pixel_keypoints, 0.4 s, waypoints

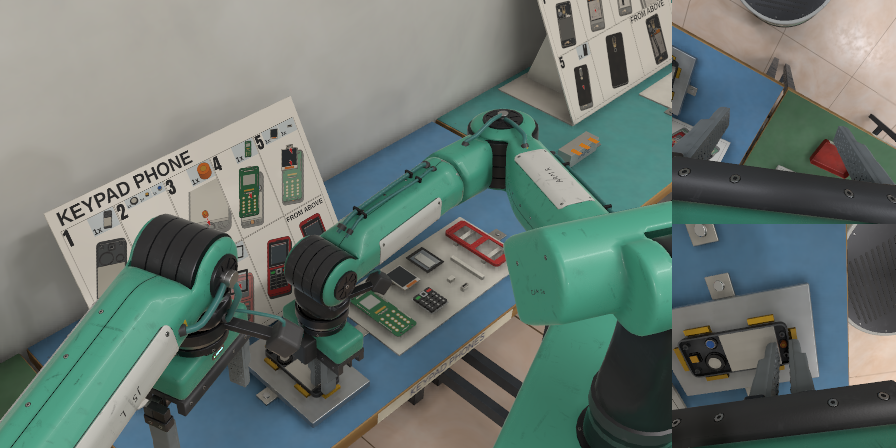R -18 217 1227, 0 76 64, 68 47 -56, 11. L -130 193 890, 0 77 64, -46 57 -68, 110. Camera 987, 0 -77 -64

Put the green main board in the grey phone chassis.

R485635496479716497494735497 L359661500333852500405717500
